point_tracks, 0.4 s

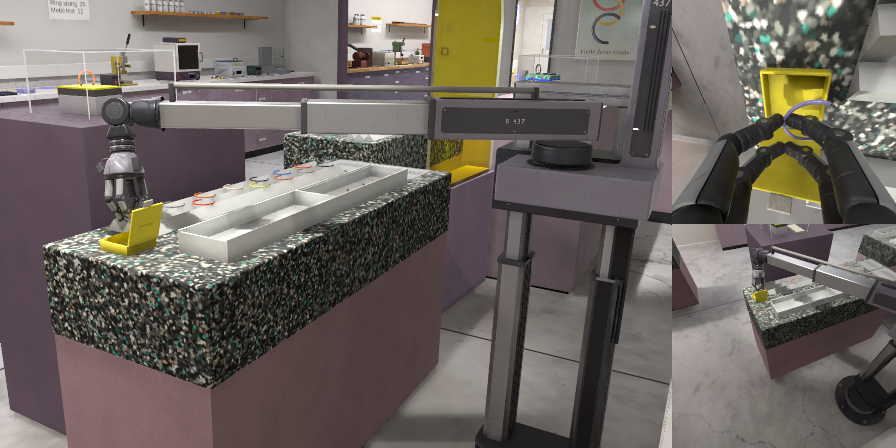R -501 -22 1562, 9 100 0, 48 -4 88, 0, tips 18 -7 147, 18 9 147, -18 6 146, -18 -6 146. Camera 1362, 1 -96 -28
0: (123.1, 164.5, 1.562)
1: (124.3, 214.2, 1.553)
2: (130.6, 213.9, 1.571)
3: (0.018, -0.007, 0.147)
4: (0.018, 0.009, 0.147)
5: (-0.018, 0.006, 0.146)
6: (-0.018, -0.006, 0.146)

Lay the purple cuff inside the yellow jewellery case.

0: (120.4, 165.3, 1.553)
1: (121.0, 215.3, 1.542)
2: (127.5, 215.1, 1.560)
3: (0.018, 0.000, 0.144)
4: (0.018, -0.001, 0.142)
5: (-0.018, -0.003, 0.142)
6: (-0.018, 0.003, 0.142)
